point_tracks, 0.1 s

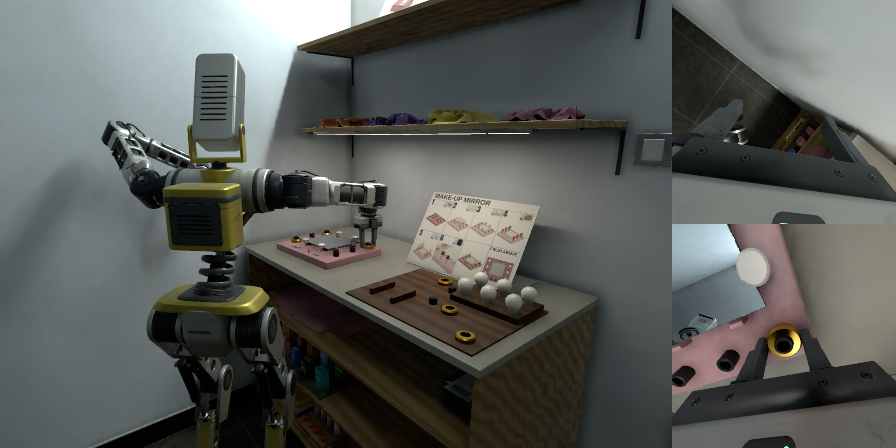R 133 85 1622, 1 97 23, 86 -12 49, 46. L -563 -16 1539, -29 88 37, 47 -20 86, 110. Base. Camera 493, -1 -97 -22
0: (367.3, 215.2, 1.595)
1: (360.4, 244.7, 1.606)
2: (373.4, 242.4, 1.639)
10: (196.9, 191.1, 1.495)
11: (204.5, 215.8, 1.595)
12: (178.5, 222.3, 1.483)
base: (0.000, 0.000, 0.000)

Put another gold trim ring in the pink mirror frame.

0: (367.3, 215.1, 1.596)
1: (359.2, 244.9, 1.603)
2: (374.6, 242.2, 1.642)
10: (197.0, 191.2, 1.495)
11: (204.5, 215.9, 1.595)
12: (178.6, 222.3, 1.484)
